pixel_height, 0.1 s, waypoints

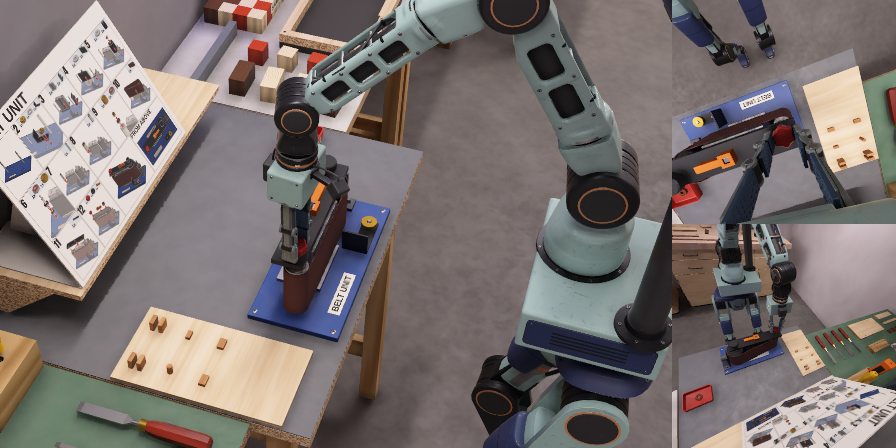R -25 1233 1191, 0 100 0, -38 0 -92, 34. Base. Camera 1400, 2 71 71, 100 -3 0

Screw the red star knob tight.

R296240167500584499488 B500500500
